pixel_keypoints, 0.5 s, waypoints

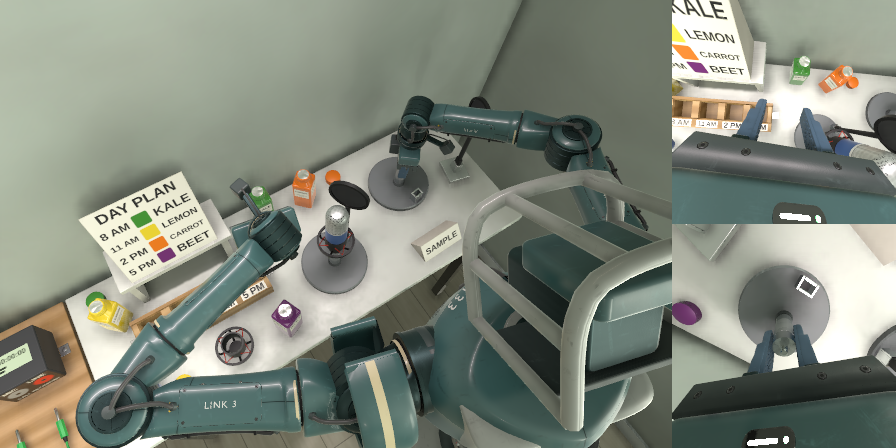R 170 -143 1135, -2 43 90, -13 89 -43, 27. L -150 2 864, -29 -8 95, 90 -35 25, 48. Base. Camera 1040, 2 -43 -90

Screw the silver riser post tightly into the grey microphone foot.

R574374499561401502569431498 L431509500 B500500500
